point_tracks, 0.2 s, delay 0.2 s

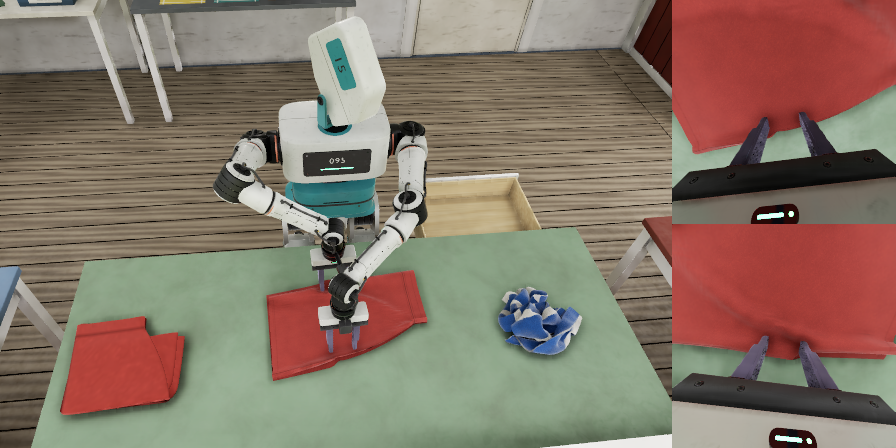R -9 191 1551, -1 66 75, -99 10 -10, 57. L 19 347 1414, 0 72 69, 99 -10 11, 57. Base. Camera 2125, 1 -66 -75
0: (332.1, 260.9, 1.461)
1: (344.2, 282.4, 1.555)
2: (319.8, 285.3, 1.547)
10: (342.0, 319.6, 1.331)
11: (354.7, 342.5, 1.418)
12: (328.2, 346.0, 1.410)
base: (0.000, 0.000, 0.000)

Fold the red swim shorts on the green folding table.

0: (332.1, 263.3, 1.470)
1: (344.1, 284.6, 1.564)
2: (319.9, 287.5, 1.556)
10: (341.9, 321.8, 1.340)
11: (354.5, 344.4, 1.427)
12: (328.2, 347.9, 1.419)
